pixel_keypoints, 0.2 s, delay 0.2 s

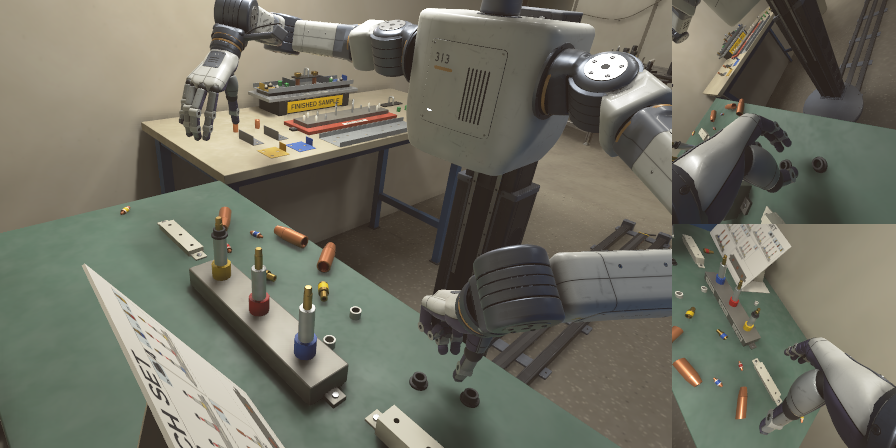R -227 -192 884, -7 88 48, -32 43 -84, 96, tips 15 -12 123, 21 106 124, 4 106 125, -13 107 122, -28 104 102. L 161 182 612, -9 87 48, 6 49 -87, 31, tips 15 -24 125, 24 -70 125, 6 -69 125, -10 -40 66, -21 -39 59. Base. Camera 502, 7 -88 -48

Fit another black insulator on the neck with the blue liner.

R381257500t500500500i500500500m500500500r500500500l500500500 L659624496641749499634709493t500500500i500500500m500500500r500500499l500500500 B500500500
